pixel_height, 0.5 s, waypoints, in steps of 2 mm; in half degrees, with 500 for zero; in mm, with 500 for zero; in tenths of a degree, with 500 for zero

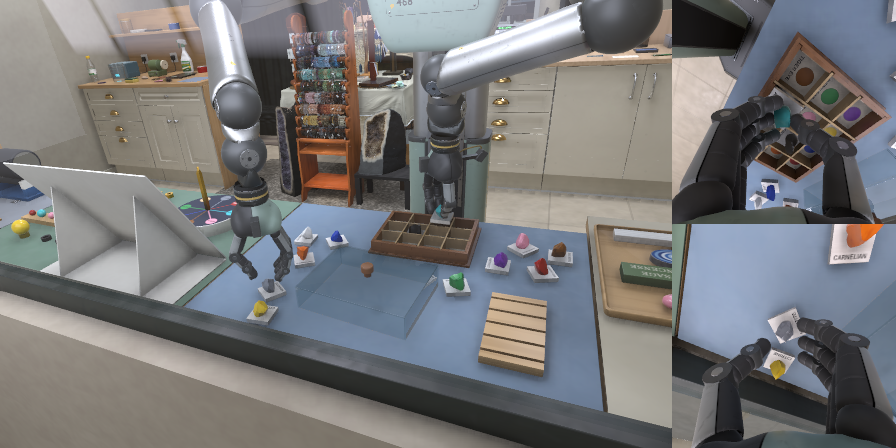R -179 449 715, -1 100 0, 98 1 17, 31, tips 0 -25 145, 23 23 147, 0 24 147, -23 23 147. L 203 440 903, 1 99 10, 11 10 -99, 15, tips 0 16 145, 23 -10 145, 0 -18 147, -23 -10 145. Base. Camera 1310, -4 45 89, 100 9 0

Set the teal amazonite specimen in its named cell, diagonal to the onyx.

R264268430500500500501t500500500i500500500m500500500r500500500 L441214425491500500485t500495498i500500500m500509497r500500500 B500500500
